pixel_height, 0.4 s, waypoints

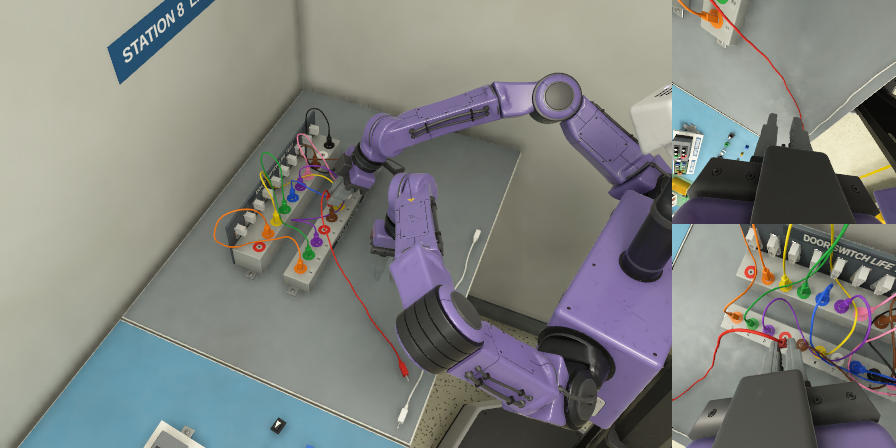R -5 1001 926, -51 86 -4, -13 -3 99, 11. L 97 977 698, -18 98 -10, 98 17 -5, 21. Base. Camera 1149, 0 76 65, 100 0 0

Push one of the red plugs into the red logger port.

R328209106495504507489 L384273172 B500500500
